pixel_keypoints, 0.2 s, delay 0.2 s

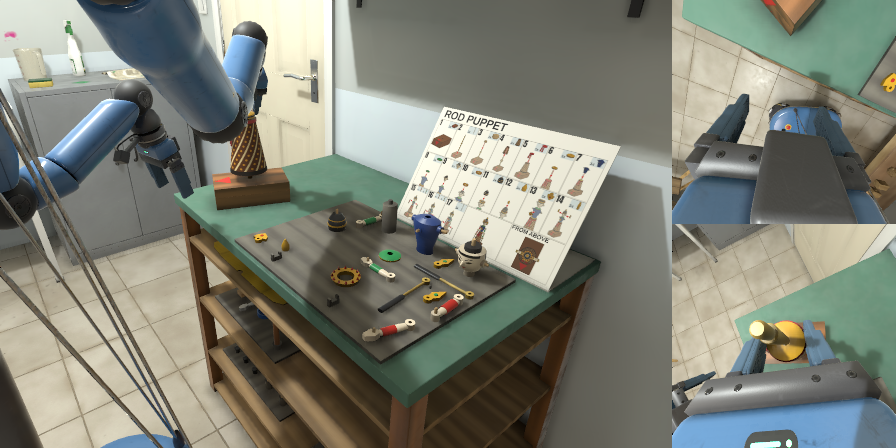R -241 -299 1182, -24 46 85, 92 -18 35, 53. L -388 -90 1087, 16 78 61, 78 28 -56, 94. Base. Camera 520, 0 -89 -45

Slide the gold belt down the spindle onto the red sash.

R410279502391332500424327504 L318376500 B500500500
